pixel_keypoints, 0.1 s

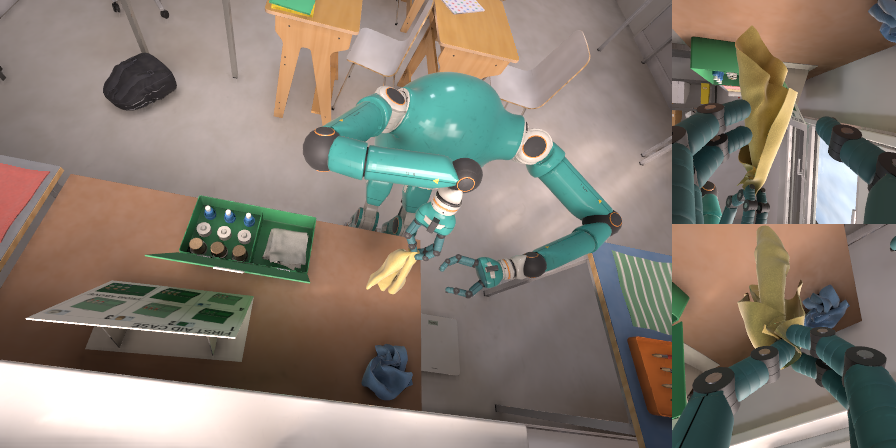R 202 67 790, -26 71 66, 86 48 -18, 0, tips 0 0 144, 12 10 148, -12 12 144. L 332 161 919, -97 19 14, 12 90 -41, 49, tips 0 34 146, 12 -33 147, -12 -33 147. Base. Camera 1028, 18 -43 -89

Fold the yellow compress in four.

R602486501575533502582540500t500512492i500485493m500495498 L650566501612598497605560501t500500500i500500500m500500500
